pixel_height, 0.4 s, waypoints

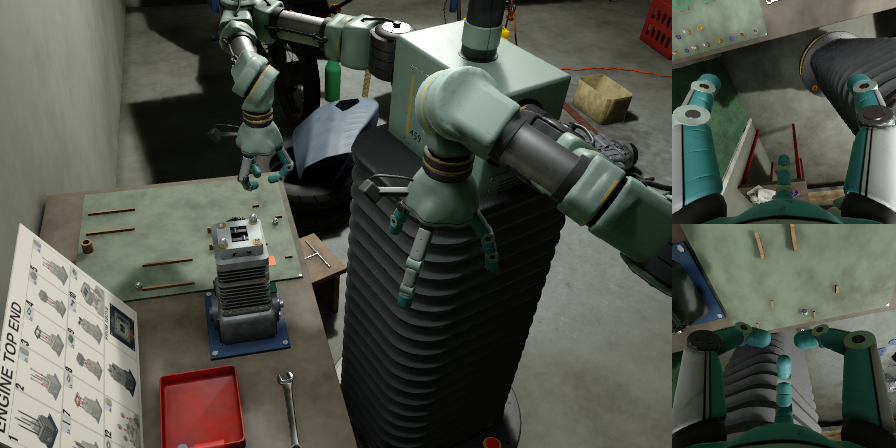R -134 813 1130, 0 100 0, 50 -1 87, 29, tips 0 -25 133, 18 11 133, -18 10 133. L 145 585 640, 0 100 0, -51 0 86, 142, tips 0 82 147, 71 -41 147, -71 -41 147. Base. Camera 971, 2 63 77, 100 -3 0

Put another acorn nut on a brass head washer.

R262190118500505500492t500504499i498499499m502499499 L430260386500500500500 B500500500
